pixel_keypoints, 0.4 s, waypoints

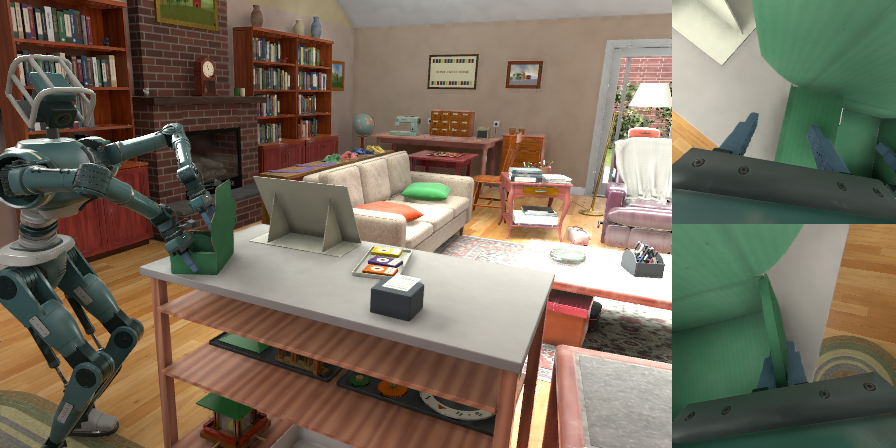R -472 146 1694, 50 84 20, -3 25 -97, 9. L -459 1 1907, 43 88 22, -2 25 -97, 70. Base. Camera 608, 2 -97 -26

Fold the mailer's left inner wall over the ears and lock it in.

R340522502361564499359567505 L361465491374512492380502492 B500500500
